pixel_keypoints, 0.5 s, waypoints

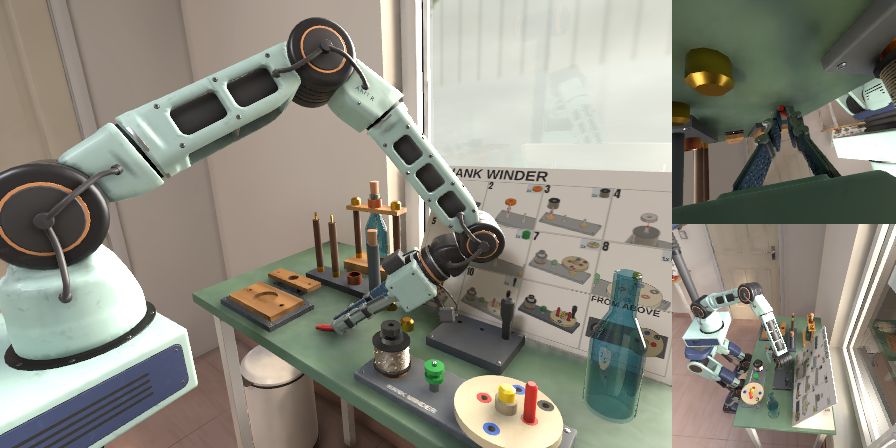R 15 178 673, -74 57 36, -23 29 -93, 11. Base. Camera 1157, -8 -96 -27

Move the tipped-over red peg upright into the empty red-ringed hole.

R564568478514617478512627485 B500500500
